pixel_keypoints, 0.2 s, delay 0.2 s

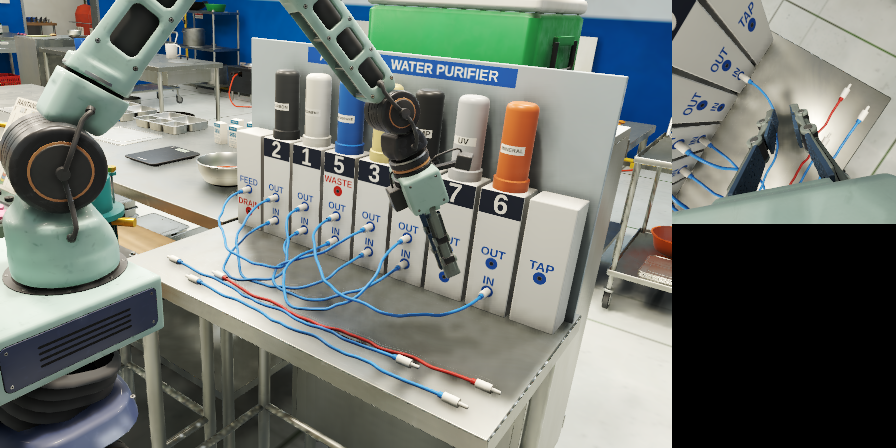R 189 63 989, 37 84 40, 17 37 -92, 23. Base. Camera 563, 5 -93 -36

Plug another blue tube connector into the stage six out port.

R564486491588573477589589476 B500500500
